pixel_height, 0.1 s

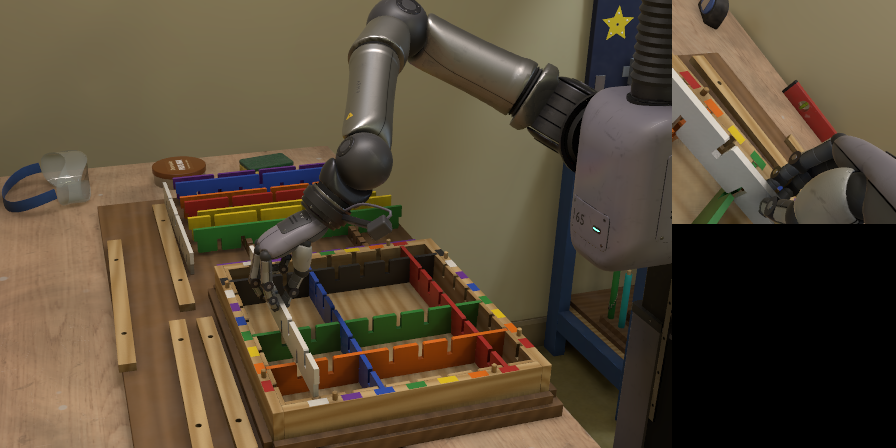R -70 538 994, -9 100 -3, -95 -9 -29, 1, tips 12 33 104, 20 46 106, 4 46 105, -8 29 52. Base. Camera 636, 0 40 92, 100 0 0

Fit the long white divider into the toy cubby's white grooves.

R279301095500500500499t502519492i497491496m500491495r500500500 B500500500
